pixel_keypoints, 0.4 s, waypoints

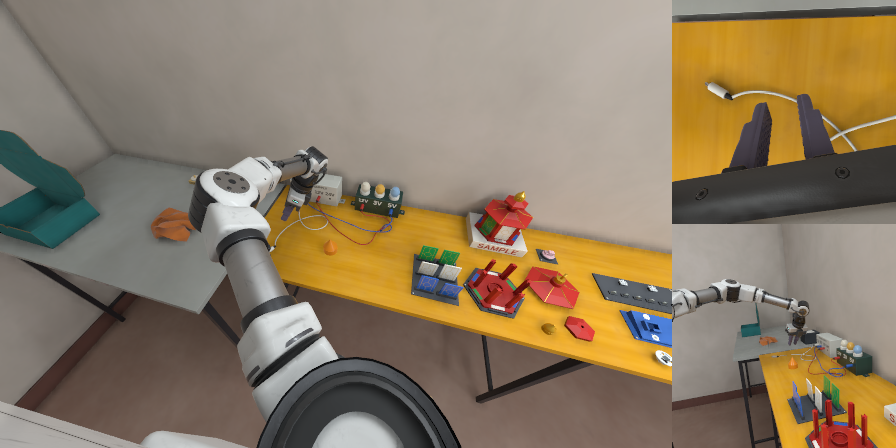R -172 -34 825, -48 66 58, 1 -66 76, 25. Camera 653, 0 -69 -72

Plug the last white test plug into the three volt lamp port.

R457450496448502482443490476
